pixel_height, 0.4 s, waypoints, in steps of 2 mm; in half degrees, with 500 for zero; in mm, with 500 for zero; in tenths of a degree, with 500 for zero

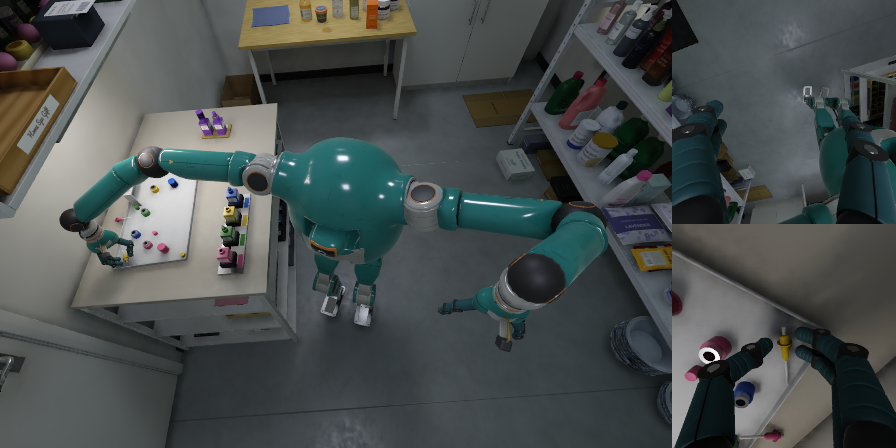R -822 993 490, 1 100 -5, -79 -2 -61, 24, tips 0 -21 145, 12 20 147, -12 20 147. L 268 681 171, 0 100 0, -96 0 29, 126, tips 0 75 145, 12 -74 147, -12 -74 147. Base. Camera 1874, -4 85 52, 100 5 0

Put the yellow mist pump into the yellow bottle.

R124257434506500505500t500501500i500500499m500499499 L479319597500500500500 B500500500
